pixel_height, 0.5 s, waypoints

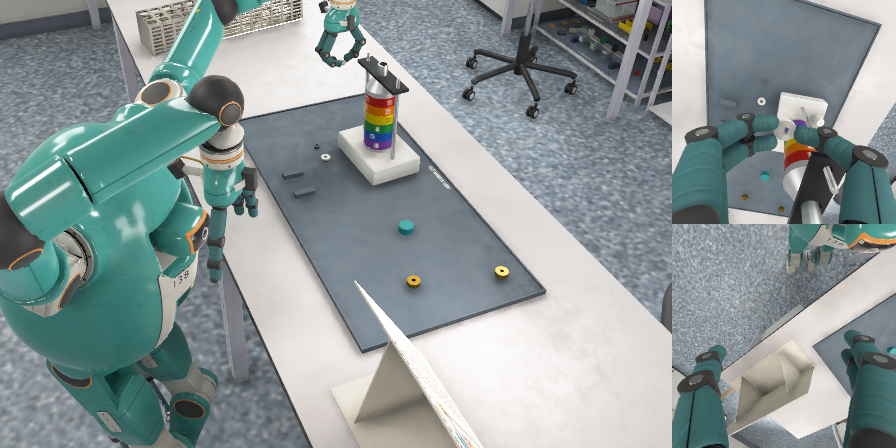R -148 741 828, 0 100 0, 21 0 98, 126, tips 0 -75 146, 12 74 147, -12 74 147. L 21 865 1601, -1 100 -1, 83 2 55, 15, tips 0 19 129, 12 -13 131, -12 -14 131. Base. Camera 1108, 1 65 76, 100 -1 0

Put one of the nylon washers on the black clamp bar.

R231237367 L361044299501509499485t500496499i500503499m500504499 B500500500
